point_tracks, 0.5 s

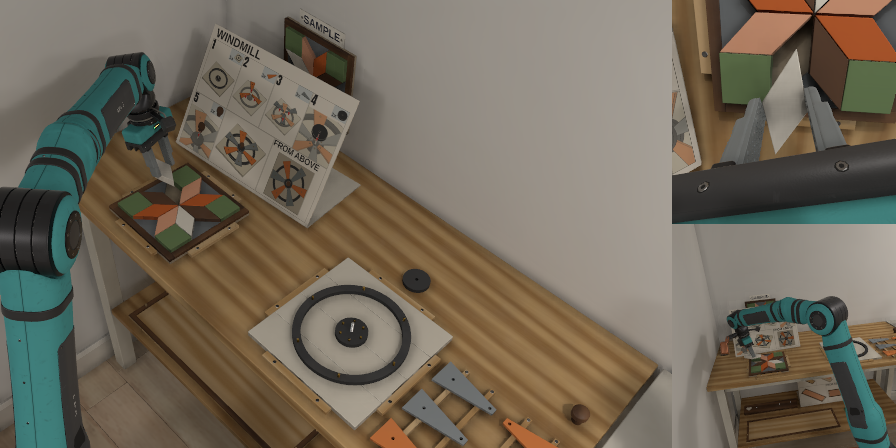R -383 -129 1640, 14 77 62, -47 61 -64, 37. Camera 1176, 7 -70 -71
0: (144.8, 118.0, 1.565)
1: (169.3, 157.5, 1.658)
2: (153.2, 171.9, 1.622)

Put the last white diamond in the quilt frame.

0: (156.4, 129.9, 1.565)
1: (179.4, 172.5, 1.649)
2: (160.9, 183.1, 1.621)
